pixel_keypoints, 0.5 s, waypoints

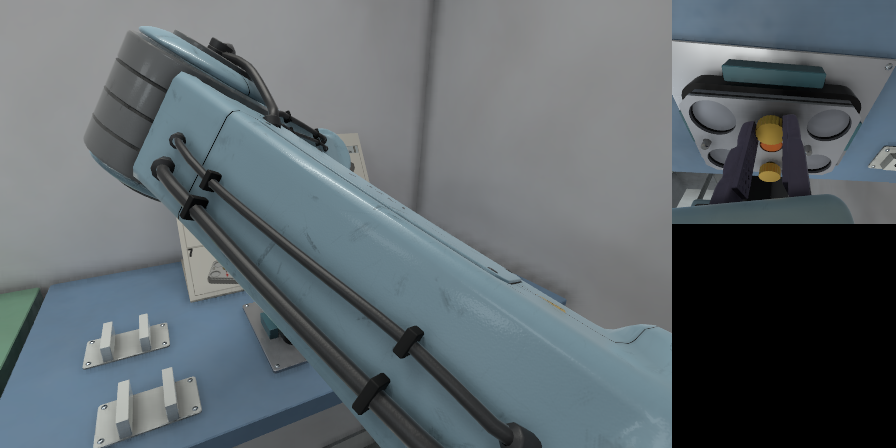R -31 84 634, -1 94 34, 72 -22 66, 23. Base. Camera 361, 1 -94 -34

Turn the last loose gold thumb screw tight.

R483478484467575515501580456 B500500500
